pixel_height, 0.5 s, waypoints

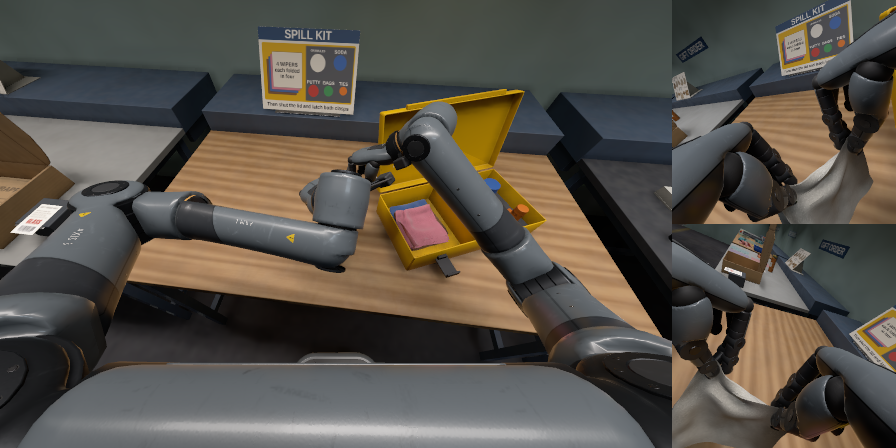R 55 417 398, -14 98 -16, -79 -2 61, 0, tips 16 39 125, 24 54 126, 6 57 124, -14 43 56. L -13 416 328, 15 98 16, 60 4 -80, 0, tips 16 -39 124, 24 -53 126, 6 -52 123, -14 -43 56. Base. Head 0 55. Camera 656, 0 82 57, 100 0 0

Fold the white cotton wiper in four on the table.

R392193251498516498500t502521492i499487495m500495497r500500500 L360214250498516499500t502482493i499513495m500504498r500501501 B500500500
